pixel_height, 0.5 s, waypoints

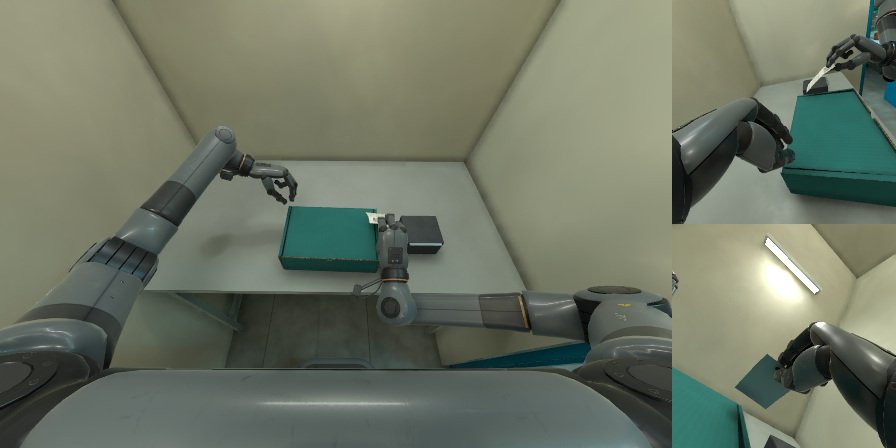R 129 497 359, 4 38 93, 1 -93 38, 0, tips 17 41 122, 24 53 124, 6 52 124, -14 43 56. L -153 525 476, 33 90 -29, -89 19 -40, 7, tips 17 -35 124, 25 -58 124, 6 -58 124, -13 -41 67. Base. Head 0 54. Camera 678, 0 81 58, 100 0 0

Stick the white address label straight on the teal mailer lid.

R354222179500500500500t503513495i499491496m500492496r500500500 L293199160526525510493t500493500i500506500m500507500r500500500 B500500500
